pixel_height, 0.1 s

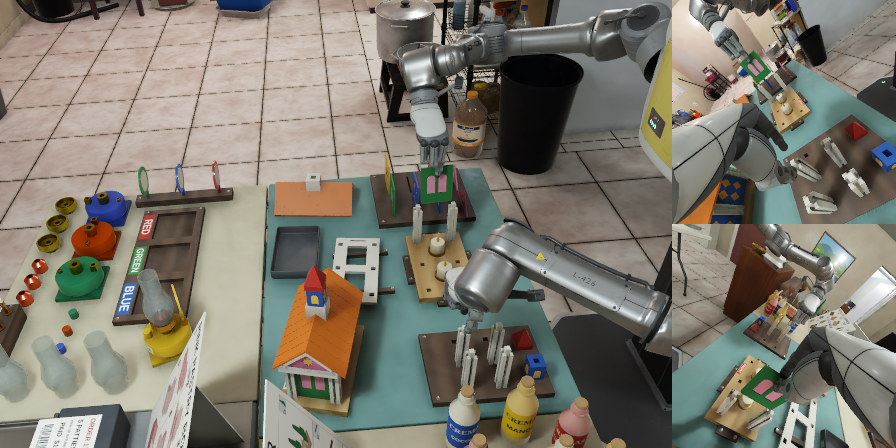R 186 778 1114, 4 99 -12, 4 -12 -99, 0, tips 17 43 133, 18 55 135, 7 48 68, -11 47 60. L 199 853 742, 0 100 1, 6 1 -100, 15, tips 15 -28 134, 16 -73 135, 7 -47 80, -11 -43 71. Base. Camera 1008, -3 64 77, 100 5 0

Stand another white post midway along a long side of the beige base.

R435169230500500500501t506542475i509459473m500500500r500499500 L466318151499500500501t500500500i499500500m500500500r501500500 B500500500
